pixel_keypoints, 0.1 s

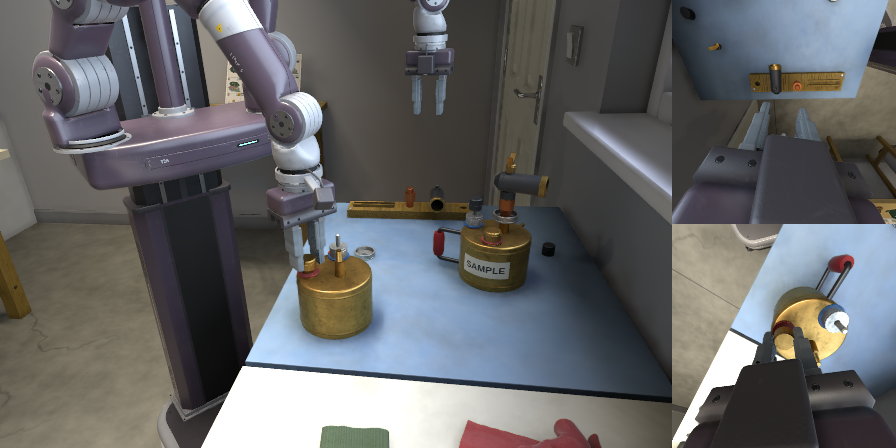R -46 54 753, 6 91 42, 81 -29 51, 28. L 204 -256 1038, 5 91 41, -93 -11 36, 39. Base. Camera 486, -5 -91 -42

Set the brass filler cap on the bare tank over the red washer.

R464447502465554511476549492 B500500500
